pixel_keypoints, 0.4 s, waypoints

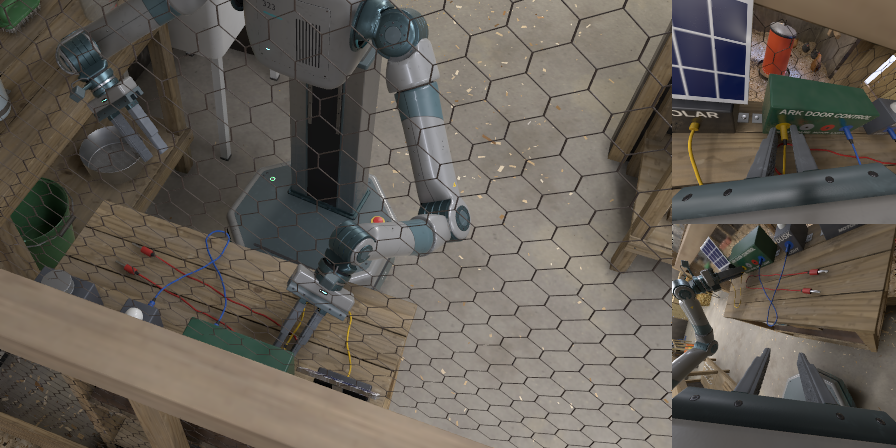R -415 -166 1661, 53 78 33, -74 23 63, 50. L -103 252 1465, -52 83 20, -86 -50 -14, 24. Base. Camera 1388, 4 -59 -81

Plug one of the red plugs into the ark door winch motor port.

R285325500 L475594495431650500450673496 B500500500
